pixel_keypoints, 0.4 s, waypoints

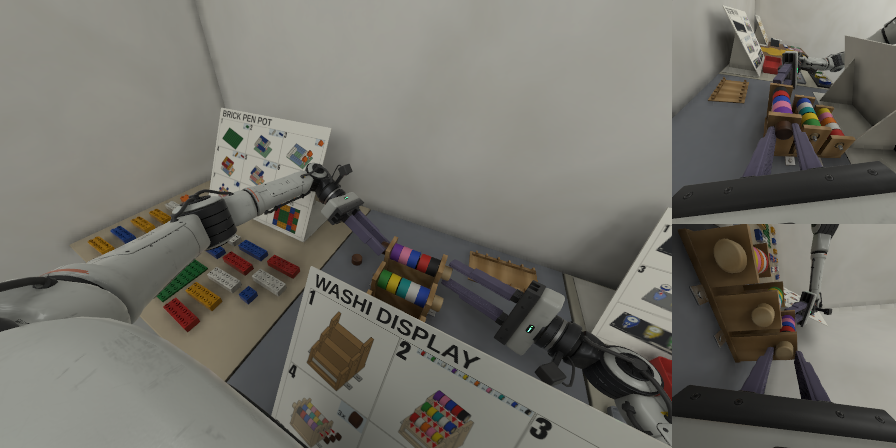R 262 113 504, -63 -43 65, 12 -88 -46, 39. L 116 56 569, 68 71 -17, -50 27 -82, 31. Base. Camera 515, 0 -77 -63

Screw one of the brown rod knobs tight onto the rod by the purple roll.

R675625497611583489618563510 L511482497541536510546527493 B500500500
